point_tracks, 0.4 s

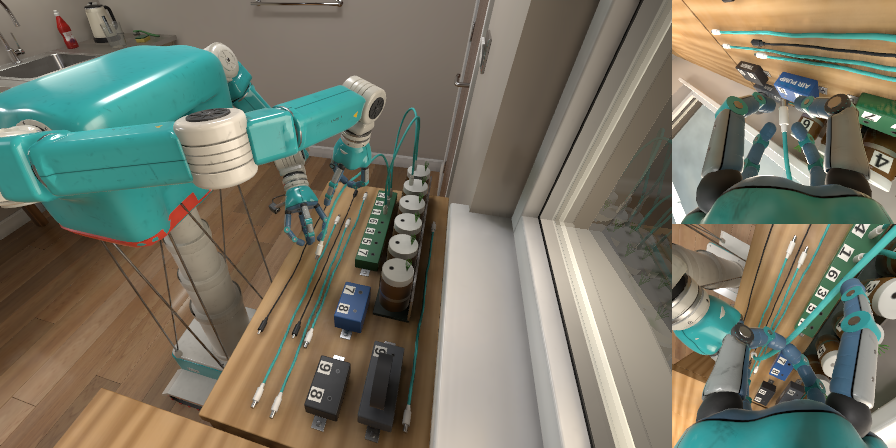R 26 -93 780, -10 64 76, 80 51 -32, 0, tips 0 -7 112, 76 0 122, 0 7 112, -75 0 122. L -60 36 786, 26 96 -13, -17 17 97, 33, tips 0 24 121, 21 0 121, 0 -22 121, -21 0 121. Base. Camera 672, -4 -75 -66
0: (353.4, 140.9, 0.688)
1: (342.6, 181.1, 0.783)
2: (349.6, 185.2, 0.777)
3: (0.000, -0.007, 0.112)
4: (0.076, 0.000, 0.122)
5: (0.000, 0.007, 0.112)
6: (-0.075, 0.000, 0.122)
10: (296.8, 190.4, 0.801)
11: (308.4, 239.8, 0.812)
12: (310.6, 236.9, 0.760)
13: (0.000, 0.024, 0.121)
14: (0.021, 0.000, 0.121)
15: (0.000, -0.022, 0.121)
16: (-0.021, 0.000, 0.121)
base: (0.000, 0.000, 0.000)

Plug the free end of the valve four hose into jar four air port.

0: (353.4, 140.9, 0.688)
1: (342.6, 181.1, 0.783)
2: (349.5, 185.2, 0.777)
3: (0.000, 0.001, 0.106)
5: (0.000, -0.005, 0.103)
6: (-0.076, 0.000, 0.122)
10: (304.4, 196.2, 0.789)
11: (316.0, 246.5, 0.802)
12: (319.1, 243.6, 0.744)
13: (0.000, 0.027, 0.123)
14: (0.027, 0.000, 0.123)
15: (0.000, -0.027, 0.123)
16: (-0.027, 0.000, 0.123)
